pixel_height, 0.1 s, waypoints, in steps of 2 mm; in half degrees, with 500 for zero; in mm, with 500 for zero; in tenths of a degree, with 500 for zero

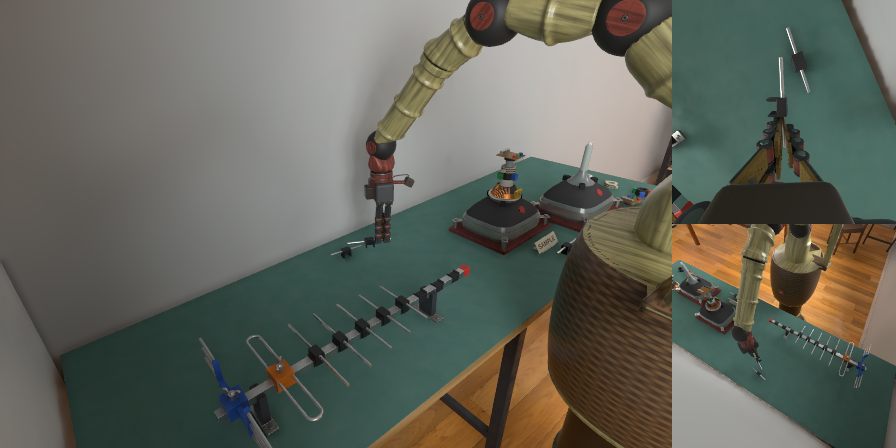R 107 598 1045, 0 100 -5, -13 5 99, 4. Base. Camera 1432, -2 47 88, 100 5 0

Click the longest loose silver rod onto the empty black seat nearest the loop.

R384235417513513501496 B500500500
